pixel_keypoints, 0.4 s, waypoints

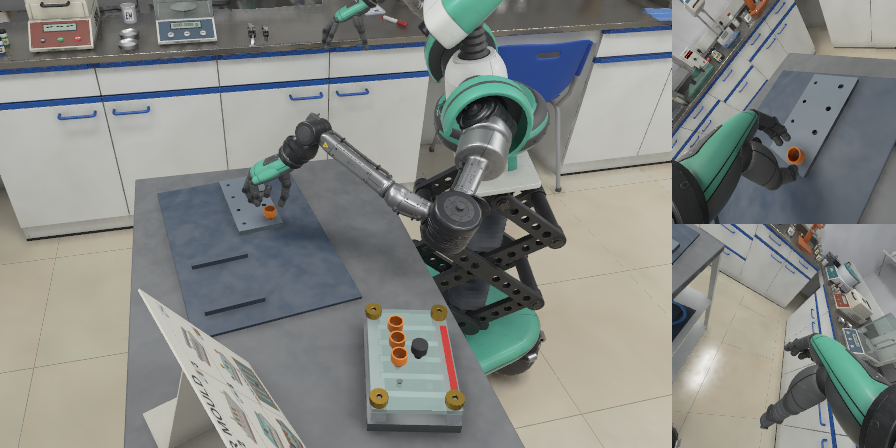R 30 -523 1716, -3 79 61, -100 -4 0, 96, tips 15 -12 123, 21 106 124, 4 106 125, -13 107 122, -28 104 102. L -150 -54 1323, -2 79 61, 99 11 -11, 37, tips 15 -21 124, 23 -73 126, 6 -73 125, -10 -40 66, -21 -39 59. Base. Camera 844, 3 -79 -61

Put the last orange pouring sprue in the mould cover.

R511171500 L431398503448467502420463503t501500501i500500500m500499501r500500500l500500500 B500500500
